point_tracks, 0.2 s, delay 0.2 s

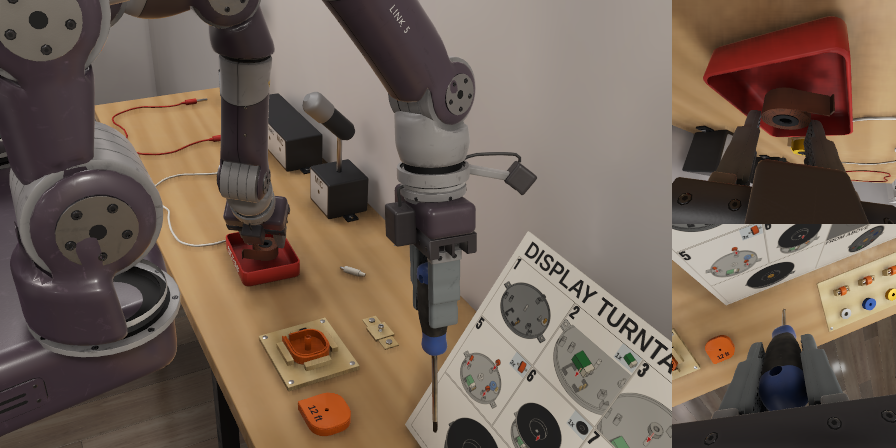R 102 84 767, 6 94 35, 27 32 -91, 33. L -120 22 1267, 5 39 92, -99 -11 10, 44. Base. Camera 1589, 1 -85 -52
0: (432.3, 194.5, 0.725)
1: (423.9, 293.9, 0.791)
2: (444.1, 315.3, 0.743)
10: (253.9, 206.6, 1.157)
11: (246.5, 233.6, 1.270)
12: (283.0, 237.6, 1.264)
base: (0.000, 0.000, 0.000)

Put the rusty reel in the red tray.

0: (432.3, 194.7, 0.724)
1: (429.6, 300.3, 0.776)
2: (437.8, 309.0, 0.757)
10: (253.9, 213.9, 1.163)
11: (244.0, 239.7, 1.277)
12: (286.0, 244.1, 1.270)
